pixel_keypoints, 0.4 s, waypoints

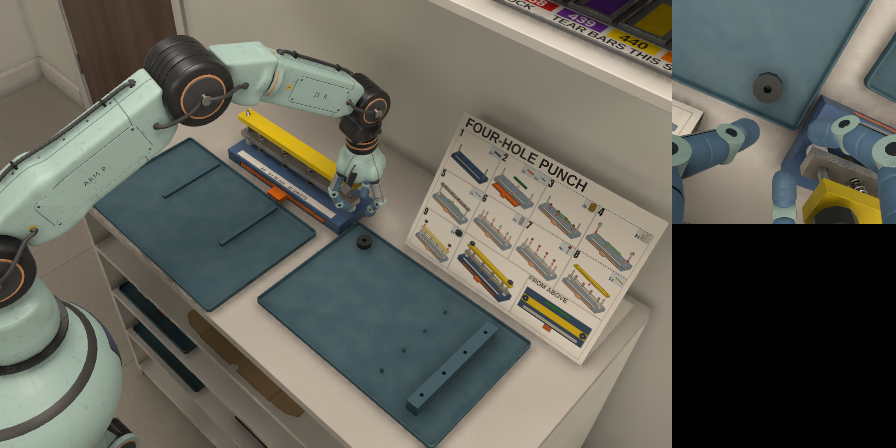R 48 -42 1441, 0 69 72, -66 -54 52, 38, tips 0 -27 147, 24 13 146, -23 14 147. Base. Camera 1125, 0 -69 -73

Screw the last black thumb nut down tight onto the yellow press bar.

R530437515542508519515497508t500500500i499500500m500500500
